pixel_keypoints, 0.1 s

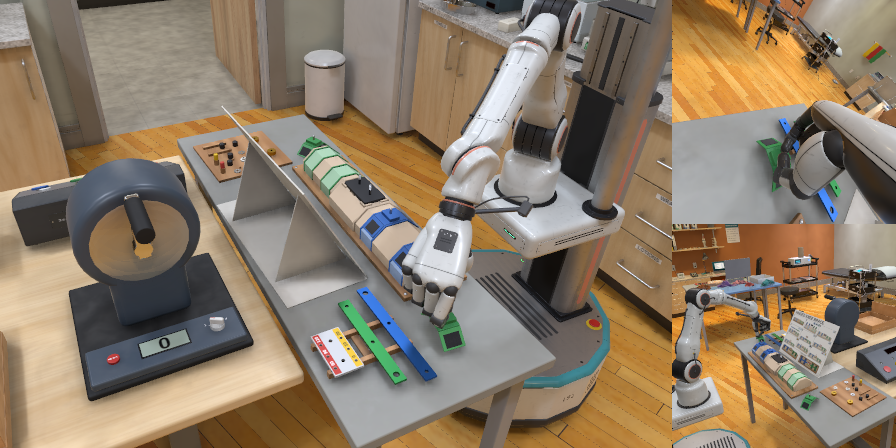R 200 175 1081, -1 81 59, -44 52 -73, 0, tips 25 55 154, 26 77 156, 9 64 89, -14 61 80, -31 60 72. Base. Camera 825, 2 -81 -59

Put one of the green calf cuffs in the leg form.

R613553490607623491604633491t501505497i501495498m500500500r500500500l501499500 B500500500
